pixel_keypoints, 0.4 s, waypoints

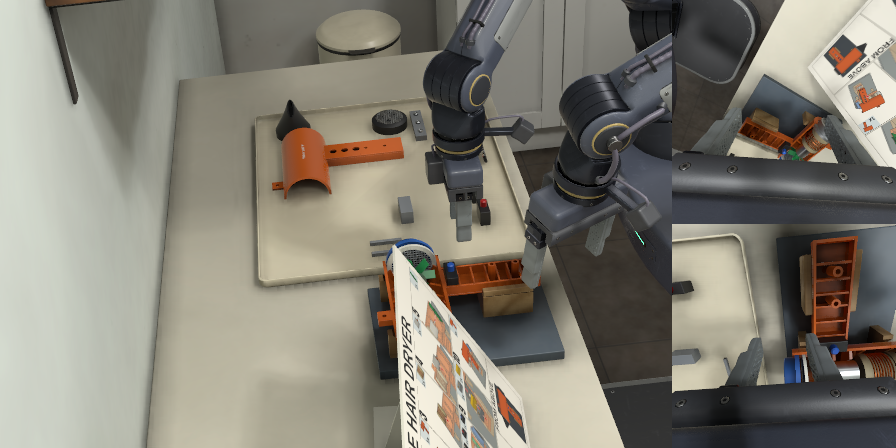R 176 -4 1584, 8 81 58, 7 58 -81, 46. L 271 43 1335, -2 70 72, -84 37 -39, 90. Base. Camera 1810, -9 -81 -58

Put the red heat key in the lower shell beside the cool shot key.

R643345591640426587647463588 L742443500689577500759525500
